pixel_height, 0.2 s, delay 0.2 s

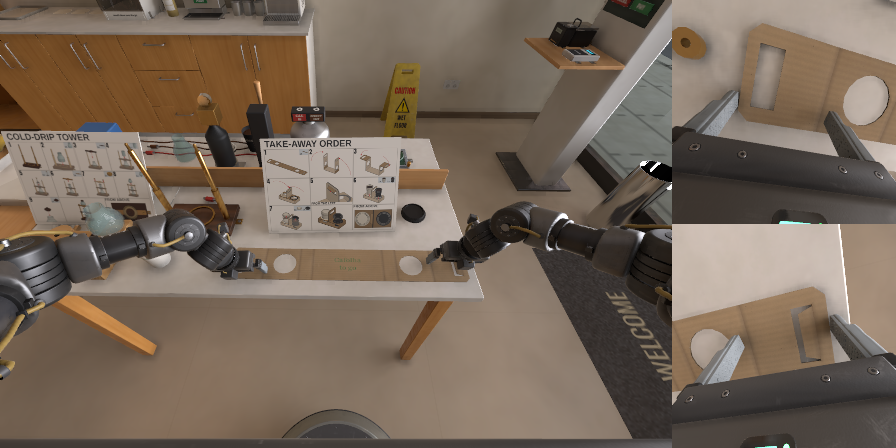R 340 717 457, -5 95 31, 100 6 -2, 110. L -270 717 427, 6 95 31, 100 -6 -2, 110. Base. Head 0 50. Camera 735, 0 77 64, 100 0 0

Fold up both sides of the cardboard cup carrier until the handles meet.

R448256041 L244264041500500500500 B500500500 E501500
